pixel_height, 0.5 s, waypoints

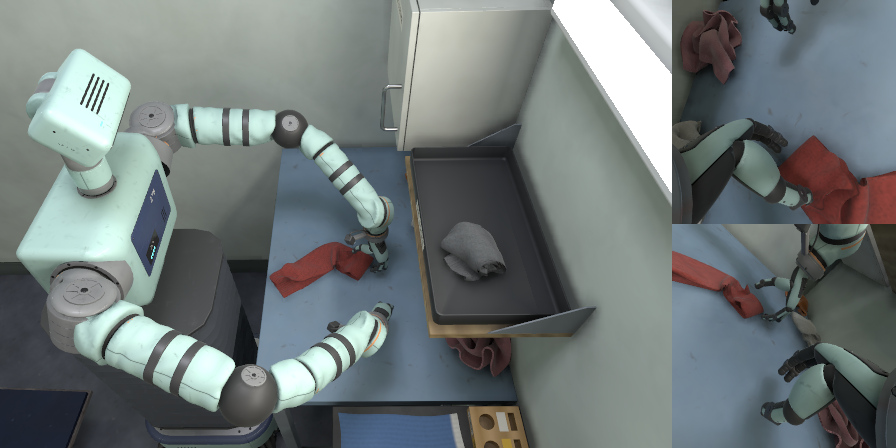R 81 1009 505, 4 100 7, 50 -8 86, 40, tips 12 13 104, 17 66 105, 4 66 105. L 55 1025 711, -48 83 29, -71 -56 43, 60, tips 13 -3 104, 18 -76 106, 3 -76 105. Base. Camera 1072, -2 77 63, 100 2 0

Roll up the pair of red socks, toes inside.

R378324063500500500501t500500500 L360261032496501494501t500500500i500500500m500500500
